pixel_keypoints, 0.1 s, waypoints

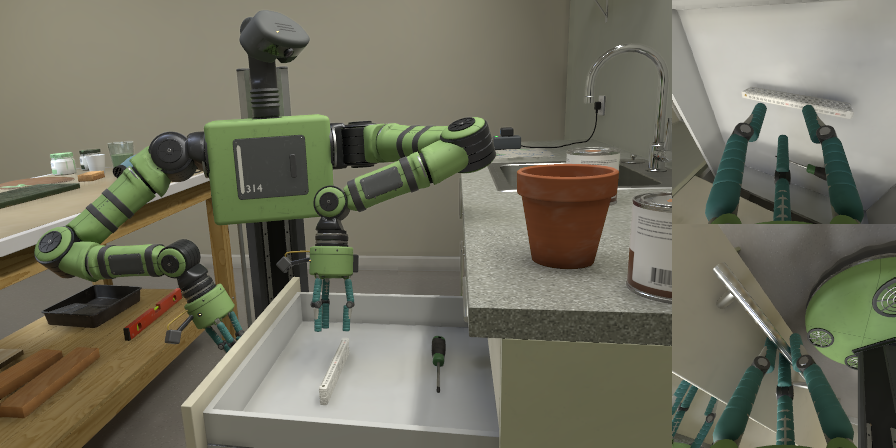R -187 262 1040, 51 85 10, -83 46 31, 18. L -11 189 993, -2 100 -9, -28 8 96, 49. Camera 515, -6 -97 -23

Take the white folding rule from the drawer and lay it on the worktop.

R370621502406694505398699500 L494553500487645500497650500
